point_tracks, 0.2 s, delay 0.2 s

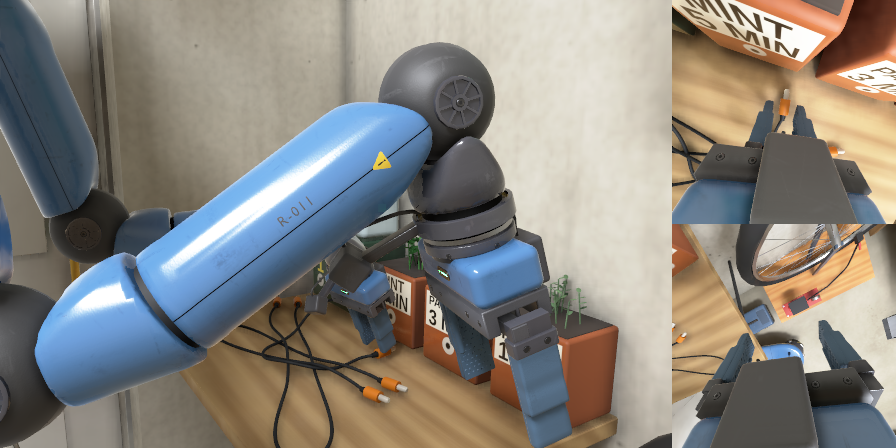R 130 125 448, 29 92 27, 24 20 -95, 94. L 65 178 925, 32 85 42, 62 16 -77, 30. Base. Camera 396, 0 -98 -20
0: (470.4, 243.7, 0.416)
1: (471.9, 356.7, 0.502)
2: (551.2, 427.0, 0.394)
10: (353.5, 274.6, 0.874)
11: (387.6, 341.8, 0.906)
12: (366.1, 331.9, 0.944)
base: (0.000, 0.000, 0.000)

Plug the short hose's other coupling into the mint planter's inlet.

0: (470.1, 243.6, 0.416)
1: (471.6, 356.6, 0.502)
2: (550.9, 427.0, 0.393)
10: (353.6, 286.3, 0.877)
11: (381.0, 349.6, 0.920)
12: (372.3, 345.4, 0.936)
